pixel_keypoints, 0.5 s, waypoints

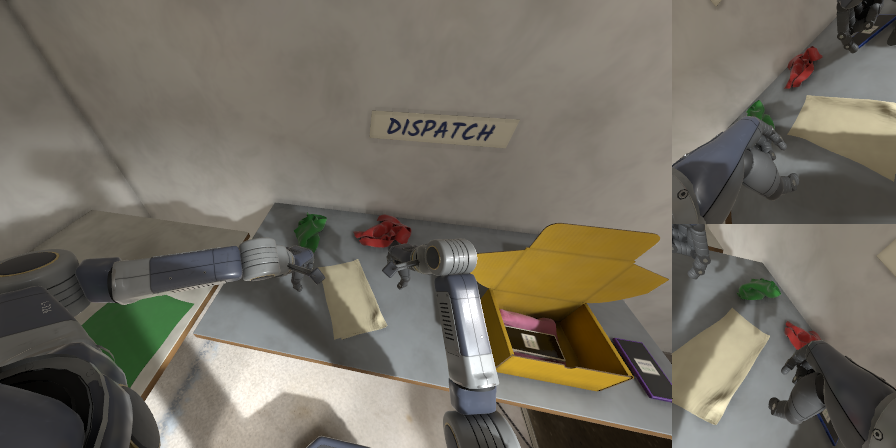R 163 143 662, 0 74 67, -27 -65 71, 25, tips 15 19 124, 15 74 126, 7 44 74, -10 40 66, -21 39 60. L -86 149 657, 0 74 67, -35 63 -69, 25, tips 15 -20 124, 15 -75 125, 6 -43 75, -10 -40 66, -21 -39 59. Base. Head 10 42. Camera 684, 0 -74 -67

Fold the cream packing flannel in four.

R563531516557584518552568508t500502500i500496500m499500500r500501500l500500499 L466537512469589513474574505t500499500i500501500m500500499r500500499l500501500
